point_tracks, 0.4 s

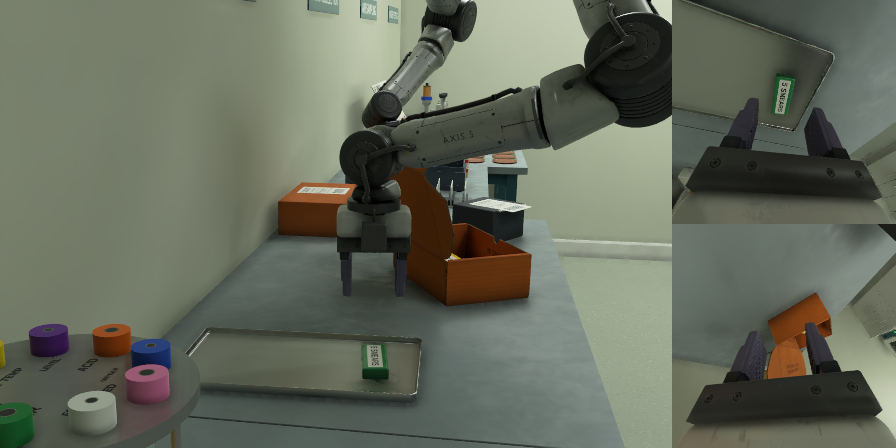R 138 -85 1668, 23 91 -34, 97 -25 -4, 50. L 50 80 1062, 0 97 23, 100 0 -4, 58. Base. Camera 432, 0 -97 -23
0: (386.8, 132.9, 1.709)
1: (384.8, 187.0, 1.669)
2: (417.1, 178.5, 1.667)
10: (373.0, 194.9, 1.035)
11: (401.7, 283.1, 1.061)
12: (343.1, 282.7, 1.064)
base: (0.000, 0.000, 0.000)

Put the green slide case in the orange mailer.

0: (386.7, 132.8, 1.709)
1: (384.7, 186.9, 1.669)
2: (417.0, 178.5, 1.667)
10: (374.6, 227.7, 1.028)
11: (402.9, 315.5, 1.055)
12: (343.9, 315.0, 1.057)
